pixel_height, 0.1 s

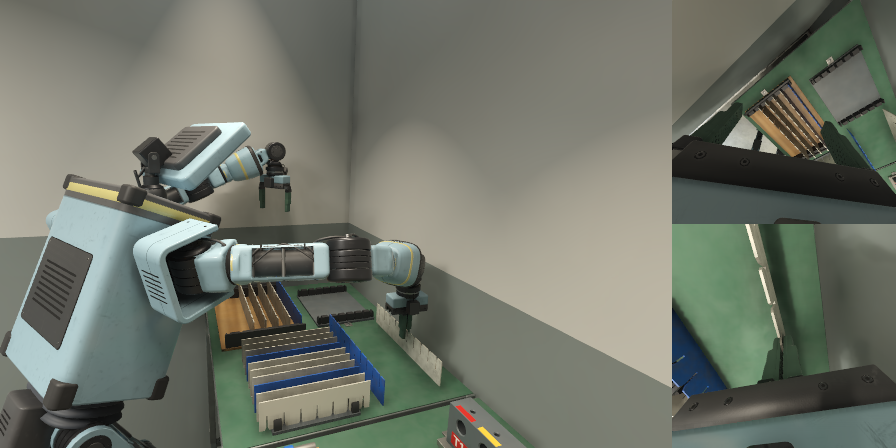R 214 528 1032, 0 100 1, 94 0 33, 2. L -227 240 1462, -1 100 0, 86 0 -51, 110. Base. Camera 580, 1 20 98, 100 -3 0

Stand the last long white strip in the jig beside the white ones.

R404320090500500500498 L274206340
